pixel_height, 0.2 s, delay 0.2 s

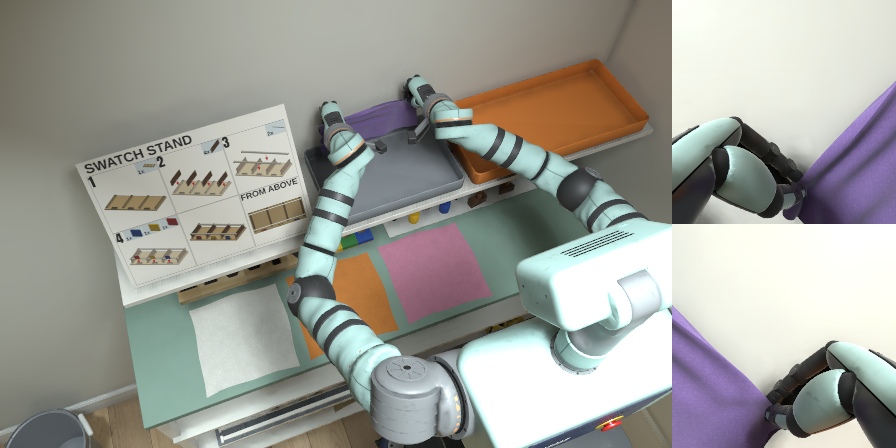R 128 964 939, -20 82 54, -28 -58 77, 0, tips 11 33 104, 18 44 105, 3 43 105. L -56 965 872, -19 82 54, 28 57 -77, 0, tips 13 -29 104, 18 -40 105, 4 -41 105. Base. Camera 1449, -3 85 53, 100 4 0

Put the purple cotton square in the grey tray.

R409102470499500500500t502509497i499493497m500497498 L329127469499500500500t500490497i499505498m500503499
